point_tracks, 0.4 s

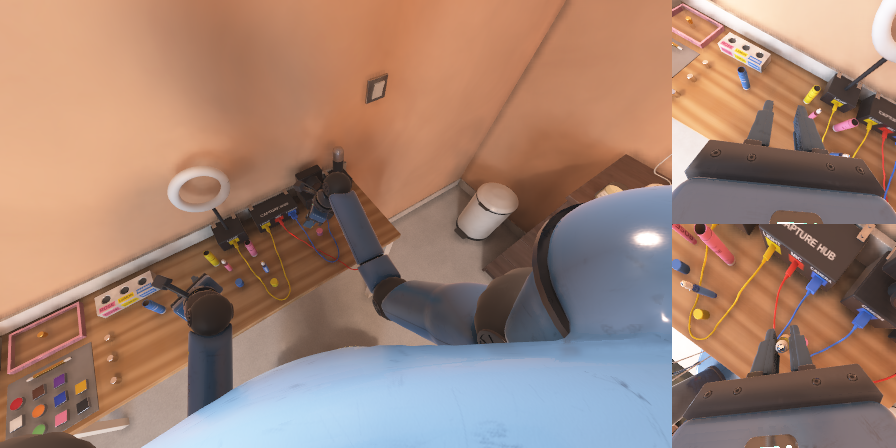R -91 -11 872, -42 41 81, 20 -83 52, 19. L -373 162 660, -62 -4 78, 58 -69 43, 31. Base. Camera 1656, 0 -53 -85
0: (321.6, 203.2, 0.775)
1: (306.7, 224.6, 0.862)
2: (309.6, 215.2, 0.882)
10: (198.9, 298.8, 0.566)
11: (197.4, 278.6, 0.671)
12: (181.0, 294.3, 0.649)
base: (0.000, 0.000, 0.000)

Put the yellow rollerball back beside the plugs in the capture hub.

0: (291.7, 211.2, 0.769)
1: (280.1, 227.9, 0.865)
2: (286.0, 219.8, 0.882)
